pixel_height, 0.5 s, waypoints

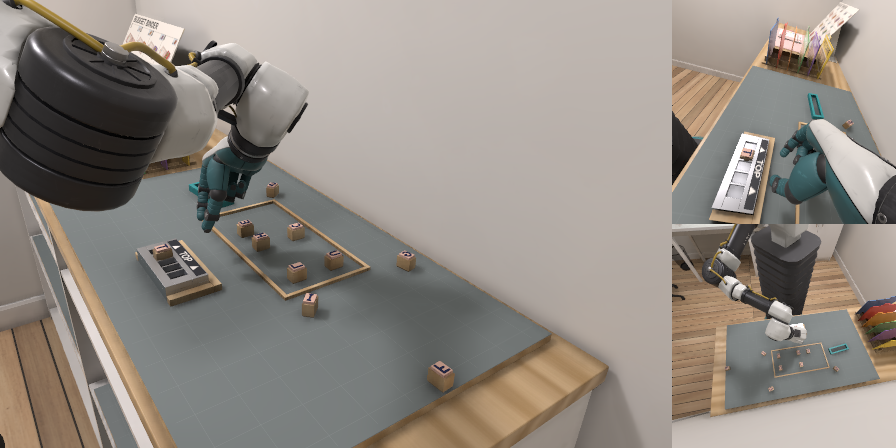R -184 346 706, -30 93 -20, -38 8 92, 17, tips 15 25 124, 16 69 125, 7 44 72, -10 41 63, -21 40 57. Base. Camera 440, 1 45 89, 100 -2 0

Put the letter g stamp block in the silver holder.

R323210099497570470501t500500500i499500500m500500502r500500502l500500502 B500500500
